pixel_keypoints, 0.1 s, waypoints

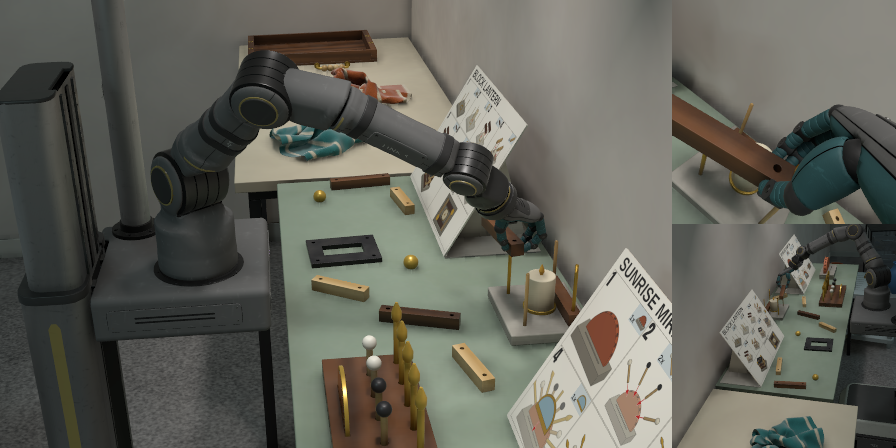R 289 32 1526, -2 72 70, 98 -13 16, 17, tips 13 25 104, 18 54 105, 4 55 104. Base. Camera 836, -3 -91 -42

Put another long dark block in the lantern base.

R702451486686534488699533485t501517495i499490497m500494498 B500500500
